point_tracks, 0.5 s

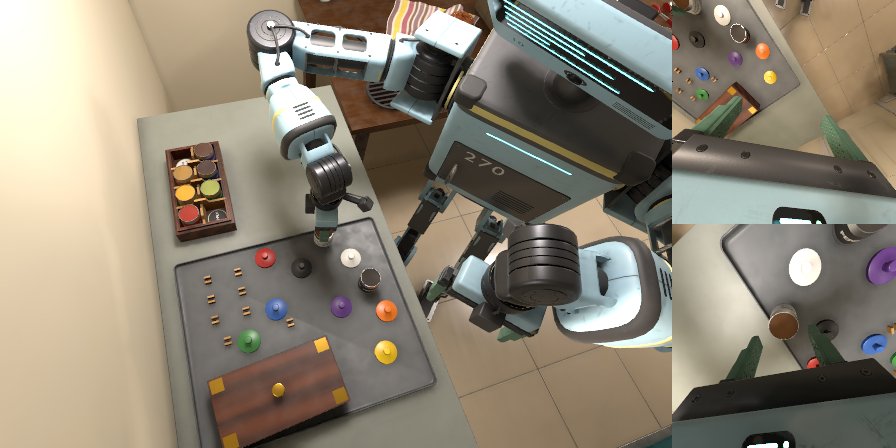R -29 -1 947, -8 44 89, 2 90 -44, 64. L 204 137 611, -8 45 89, 86 49 -17, 110. Base. Camera 946, 8 -45 -89
0: (325.6, 197.5, 0.840)
1: (322.8, 207.2, 0.966)
2: (322.9, 238.8, 0.929)
10: (503.7, 289.0, 0.504)
11: (506.8, 334.9, 0.600)
12: (429.8, 290.5, 0.622)
base: (0.000, 0.000, 0.000)

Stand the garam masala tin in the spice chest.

0: (325.5, 203.5, 0.864)
1: (322.8, 212.3, 0.990)
2: (323.0, 243.3, 0.953)
10: (503.7, 288.9, 0.504)
11: (506.8, 334.8, 0.600)
12: (429.9, 290.4, 0.622)
